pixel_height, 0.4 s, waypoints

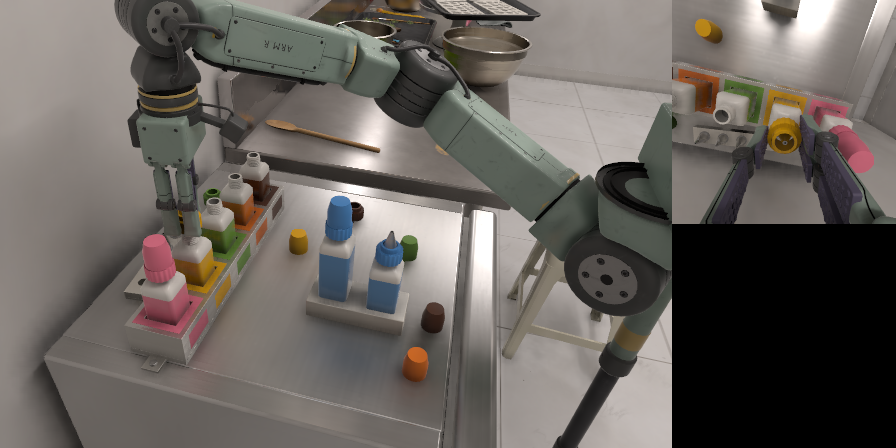R -178 383 543, 0 100 0, -3 0 -100, 34. Base. Camera 538, 3 58 81, 100 -5 0

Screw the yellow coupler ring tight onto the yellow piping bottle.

R187220141500500500491 B500500500
